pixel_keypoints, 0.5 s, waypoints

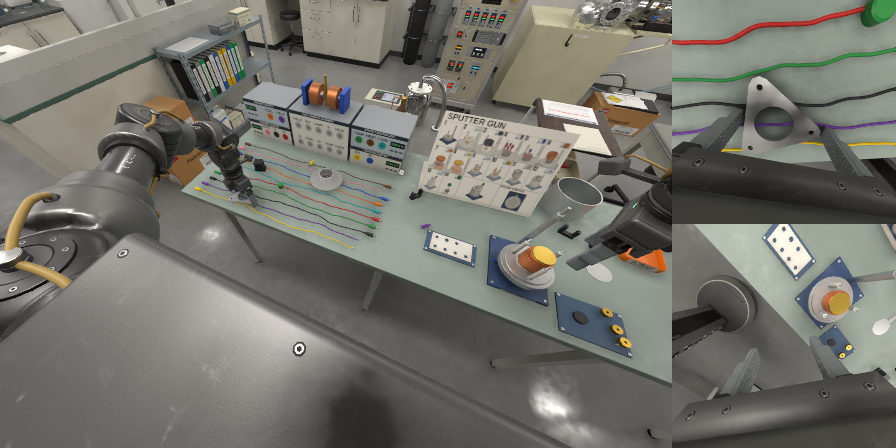R 459 49 409, 0 57 82, 80 -49 34, 69. L -365 -110 904, 0 57 82, 76 54 -37, 110. Base. Camera 1547, 0 -57 -82

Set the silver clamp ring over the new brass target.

R828478500 L398424496417467501401447492
